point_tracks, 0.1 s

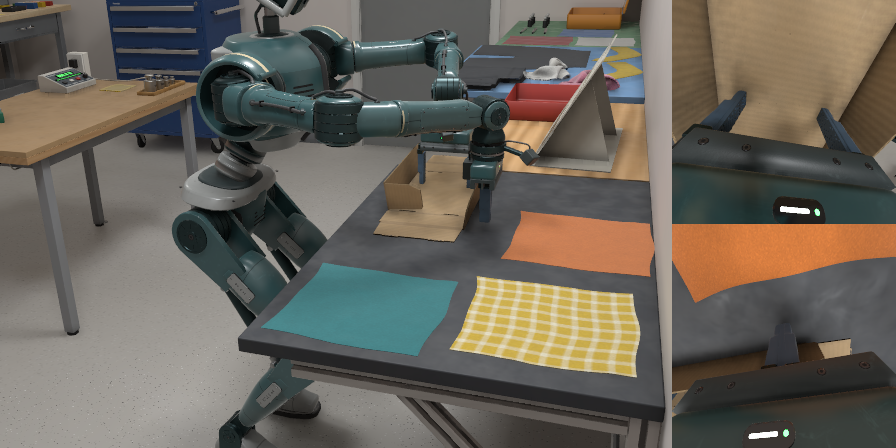R 298 -17 1500, 4 93 37, -33 36 -87, 0. L 254 -102 1741, 4 93 37, -94 -10 34, 100. Base. Camera 1358, -4 -93 -37
0: (486.3, 156.8, 1.455)
1: (484.9, 212.7, 1.508)
2: (483.3, 216.3, 1.491)
10: (445.8, 128.6, 1.696)
11: (419.7, 177.0, 1.761)
12: (470.5, 181.1, 1.720)
base: (0.000, 0.000, 0.000)

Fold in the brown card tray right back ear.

0: (481.8, 157.3, 1.453)
1: (480.6, 213.2, 1.507)
2: (478.9, 216.8, 1.489)
10: (445.8, 130.6, 1.698)
11: (419.6, 178.8, 1.763)
12: (470.4, 183.1, 1.722)
